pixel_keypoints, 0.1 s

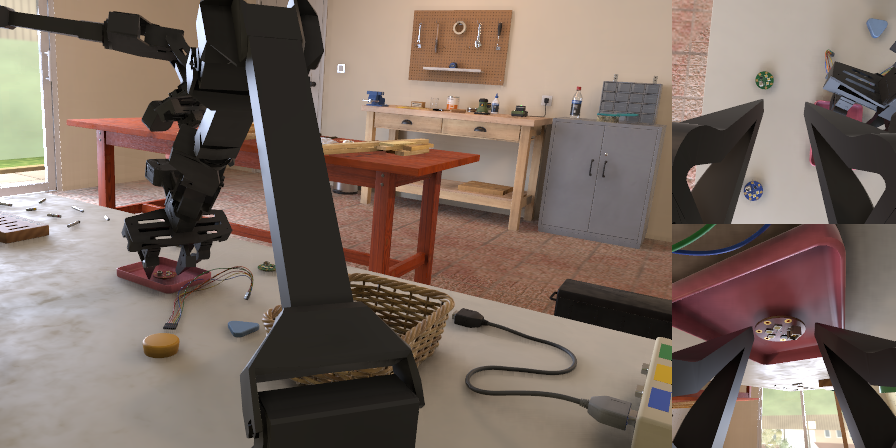R -262 68 919, -43 63 64, -78 9 -61, 45. L -183 -101 965, 38 92 -4, -51 18 -84, 30. Camera 317, 6 -97 -23

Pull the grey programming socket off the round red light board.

R351479490350553490309560489 L358302500376406502395402498
